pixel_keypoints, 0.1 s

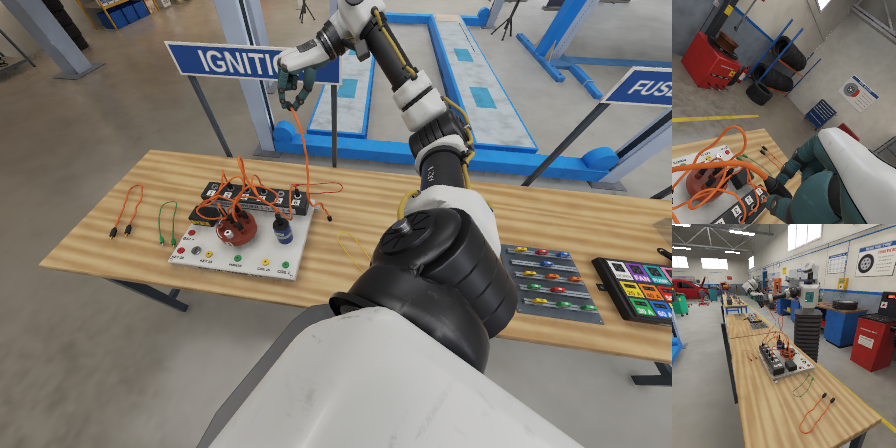R -114 -295 549, -37 59 72, -87 6 -49, 3, tips 17 33 124, 17 59 125, 7 45 62, -10 43 56, -22 42 51. Base. Head -52 55. Camera 736, 0 -57 -82

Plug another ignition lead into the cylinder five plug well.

R466235499457320496450318503t506528488i504474487m500500500r500500500l500500500 B501501500
